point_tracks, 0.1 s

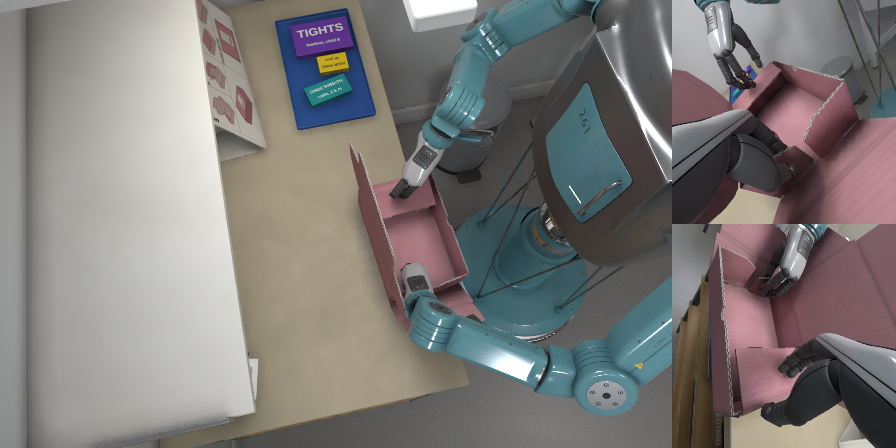R 161 -97 1145, -9 15 98, -59 79 -18, 50, tips 16 20 125, 21 84 127, 4 87 125. L 162 141 1115, 1 35 94, 18 92 -34, 0, tips 17 -41 123, 20 -53 125, 4 -52 123. Base. Camera 1135, -2 -35 -94
0: (423.8, 164.0, 1.027)
1: (418.5, 165.9, 1.151)
2: (400.3, 190.9, 1.139)
3: (0.016, 0.020, 0.125)
4: (0.021, 0.084, 0.127)
5: (0.004, 0.087, 0.125)
10: (419.9, 275.4, 1.003)
11: (412.9, 294.4, 1.112)
12: (410.7, 285.2, 1.119)
13: (0.017, -0.041, 0.123)
14: (0.020, -0.053, 0.125)
15: (0.004, -0.052, 0.123)
base: (0.000, 0.000, 0.000)

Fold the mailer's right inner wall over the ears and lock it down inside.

0: (427.6, 159.6, 1.039)
1: (413.7, 160.4, 1.166)
2: (396.8, 194.9, 1.139)
3: (0.015, 0.004, 0.124)
4: (0.021, 0.093, 0.123)
5: (0.004, 0.090, 0.125)
10: (419.4, 276.7, 1.011)
11: (413.2, 295.6, 1.120)
12: (411.1, 286.5, 1.127)
13: (0.019, -0.065, 0.111)
14: (0.020, -0.033, 0.115)
15: (0.005, -0.046, 0.120)
